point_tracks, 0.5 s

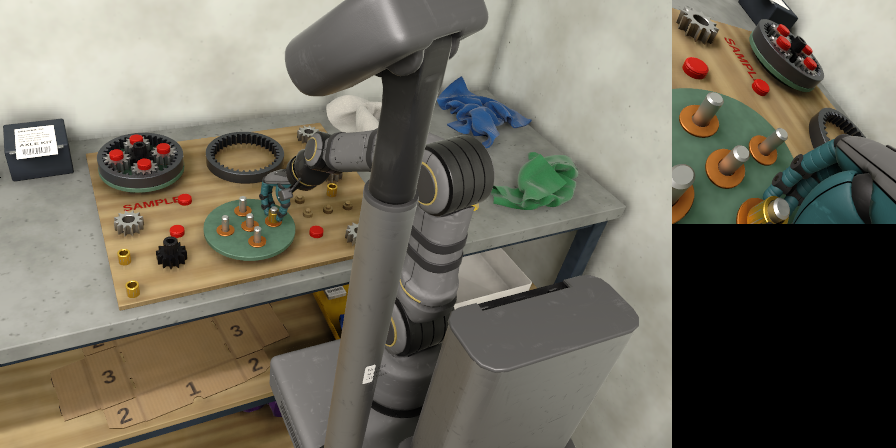R -118 -23 1206, -14 79 60, -66 -53 54, 14, tips 13 25 104, 21 52 106, 5 52 104. Base. Camera 814, 10 -77 -63
0: (279.1, 158.6, 1.134)
1: (279.3, 215.8, 1.197)
2: (268.5, 206.6, 1.216)
3: (0.013, 0.025, 0.104)
4: (0.021, 0.052, 0.106)
5: (0.005, 0.052, 0.104)
base: (0.000, 0.000, 0.000)

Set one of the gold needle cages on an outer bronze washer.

0: (279.2, 159.0, 1.135)
1: (280.0, 216.6, 1.197)
2: (268.1, 206.5, 1.217)
3: (0.013, 0.023, 0.104)
4: (0.021, 0.053, 0.106)
5: (0.005, 0.054, 0.105)
